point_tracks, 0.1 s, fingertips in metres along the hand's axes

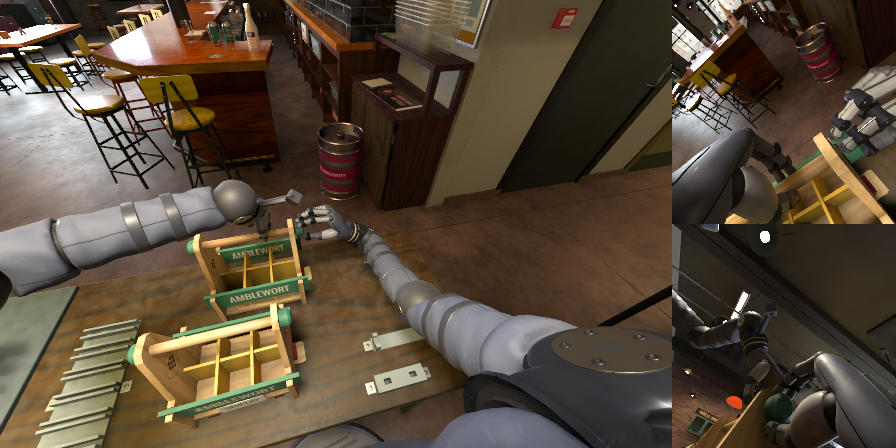R -91 12 659, -97 17 -17, -1 -72 -69, 30, tips 15 22 125, 24 66 126, 6 68 126, -10 40 66, -22 40 59. L -183 23 641, 0 70 72, 23 70 -68, 12, tips 15 -31 124, 24 -58 126, 6 -58 125, -10 -41 57, -22 -41 52. Base. Camera 721, 0 -70 -72
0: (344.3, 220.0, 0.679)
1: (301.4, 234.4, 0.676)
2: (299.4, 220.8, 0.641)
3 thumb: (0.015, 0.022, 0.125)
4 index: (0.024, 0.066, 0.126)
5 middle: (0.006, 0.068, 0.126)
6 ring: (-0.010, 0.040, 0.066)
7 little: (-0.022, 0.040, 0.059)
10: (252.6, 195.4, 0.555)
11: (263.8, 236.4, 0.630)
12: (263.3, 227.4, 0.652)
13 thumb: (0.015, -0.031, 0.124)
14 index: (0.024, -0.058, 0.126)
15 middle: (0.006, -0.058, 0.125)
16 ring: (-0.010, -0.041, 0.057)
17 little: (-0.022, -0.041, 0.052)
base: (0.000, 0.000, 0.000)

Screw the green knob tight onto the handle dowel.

0: (344.3, 220.1, 0.680)
1: (301.1, 232.3, 0.671)
2: (299.7, 223.3, 0.648)
3 thumb: (0.016, 0.037, 0.121)
4 index: (0.023, 0.062, 0.124)
5 middle: (0.006, 0.063, 0.124)
6 ring: (-0.010, 0.040, 0.063)
7 little: (-0.021, 0.040, 0.057)
10: (252.6, 195.3, 0.555)
11: (263.8, 234.6, 0.634)
12: (263.5, 228.8, 0.648)
13 thumb: (0.018, -0.058, 0.113)
14 index: (0.021, -0.043, 0.120)
15 middle: (0.005, -0.047, 0.119)
16 ring: (-0.010, -0.042, 0.057)
17 little: (-0.021, -0.041, 0.052)
